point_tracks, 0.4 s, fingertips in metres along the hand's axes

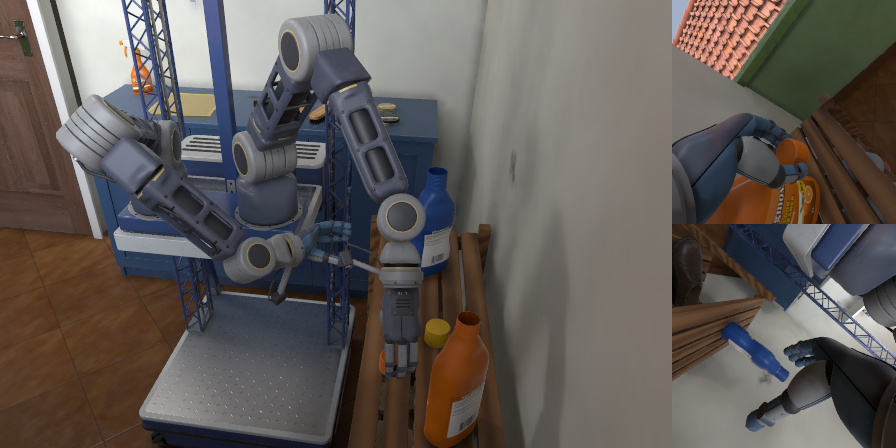R 21 51 1053, 97 16 16, -6 -52 85, 81, tips 13 -10 103, 18 89 104, 4 90 105, -10 90 102. L 86 208 809, 0 85 52, 0 -52 85, 32, tips 14 -17 104, 18 -62 105, 3 -62 105, -11 -56 102. Camera 768, 0 -85 -52
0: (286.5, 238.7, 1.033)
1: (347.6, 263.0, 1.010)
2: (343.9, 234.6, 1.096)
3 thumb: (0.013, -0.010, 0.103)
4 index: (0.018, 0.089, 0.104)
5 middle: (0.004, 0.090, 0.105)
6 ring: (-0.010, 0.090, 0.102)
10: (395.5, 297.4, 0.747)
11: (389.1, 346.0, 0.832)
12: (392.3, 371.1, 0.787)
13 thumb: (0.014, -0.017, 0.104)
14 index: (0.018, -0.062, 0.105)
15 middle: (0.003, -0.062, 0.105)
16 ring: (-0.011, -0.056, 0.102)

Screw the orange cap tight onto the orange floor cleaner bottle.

0: (296.0, 244.9, 1.021)
1: (354.1, 275.1, 0.982)
2: (357.5, 245.3, 1.067)
5 middle: (0.004, 0.091, 0.105)
10: (408.2, 259.0, 0.712)
11: (397.1, 317.5, 0.789)
12: (407.4, 334.1, 0.759)
13 thumb: (0.014, -0.036, 0.099)
14 index: (0.017, -0.050, 0.102)
15 middle: (0.003, -0.055, 0.103)
